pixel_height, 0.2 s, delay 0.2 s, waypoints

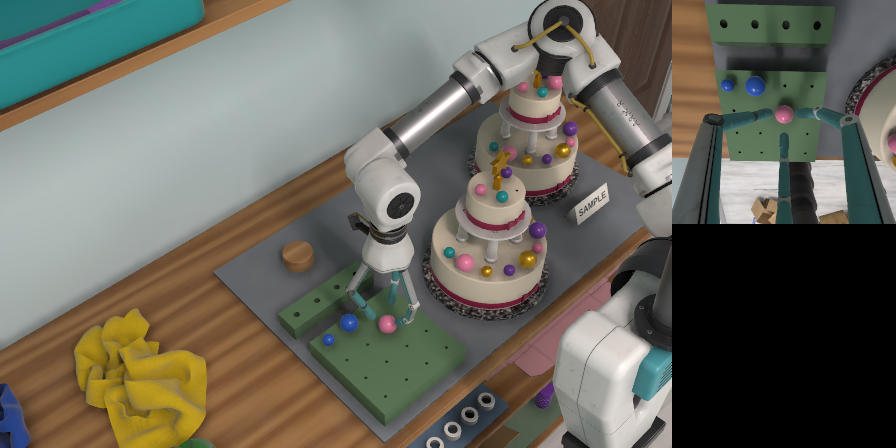R 46 1055 825, 0 100 0, 98 0 20, 40, tips 0 -27 200, 23 13 200, -23 14 200. Camera 1158, -3 71 70, 100 4 0

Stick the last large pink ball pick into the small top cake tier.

R387320076500500500501t500501500i500500500m500499500
